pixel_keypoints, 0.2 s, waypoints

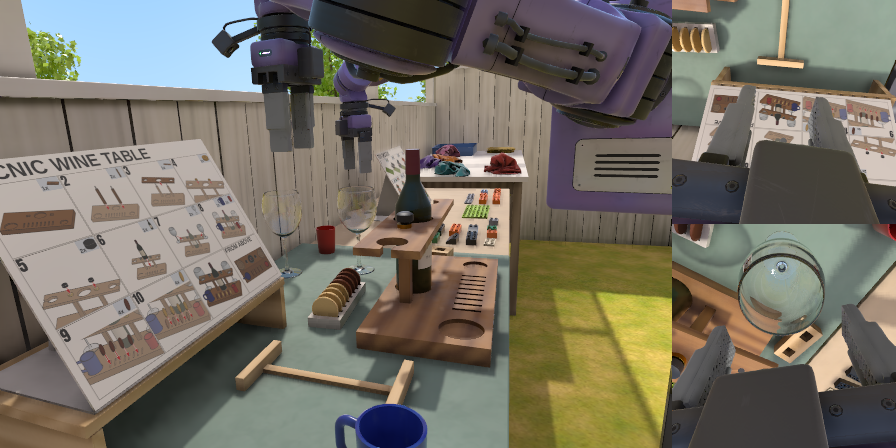R 53 -144 1097, 6 97 23, -33 -20 92, 94. L -58 -112 597, 5 97 23, -44 23 -87, 48. Base. Camera 1153, -5 -97 -24

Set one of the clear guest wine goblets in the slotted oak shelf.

R516341498527417498510411498 L450235500 B500500500
